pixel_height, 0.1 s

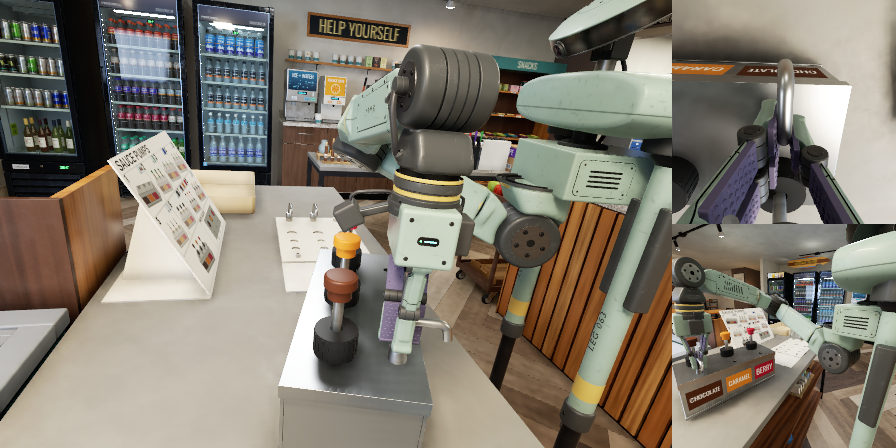R 90 238 336, -1 100 -3, -5 -3 -100, 7. Base. Camera 397, 3 34 94, 100 -8 0

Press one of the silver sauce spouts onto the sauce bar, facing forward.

R399329162501500501493 B500500500
